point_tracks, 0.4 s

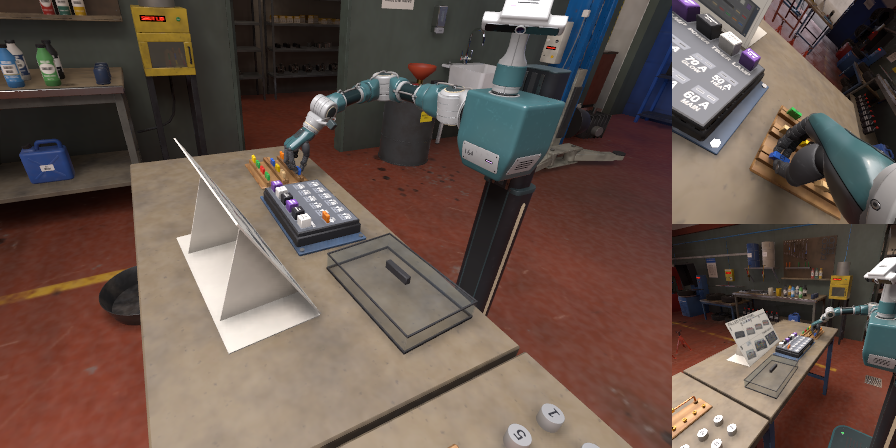R -134 -194 1259, -4 85 53, -89 21 -40, 5, tips 15 34 124, 24 54 126, 6 55 125, -10 40 64, -21 39 58. Base. Camera 545, 5 -85 -53
0: (295.9, 133.7, 1.196)
1: (299.9, 166.9, 1.264)
2: (293.2, 168.0, 1.254)
3: (0.015, 0.034, 0.124)
4: (0.024, 0.054, 0.126)
5: (0.006, 0.055, 0.125)
6: (-0.010, 0.040, 0.064)
7: (-0.021, 0.039, 0.058)
base: (0.000, 0.000, 0.000)

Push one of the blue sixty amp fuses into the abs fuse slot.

0: (296.5, 118.6, 1.151)
1: (300.0, 153.9, 1.218)
2: (294.4, 154.7, 1.210)
3: (0.016, 0.049, 0.120)
4: (0.023, 0.046, 0.123)
5: (0.006, 0.049, 0.122)
6: (-0.010, 0.040, 0.060)
7: (-0.020, 0.040, 0.055)
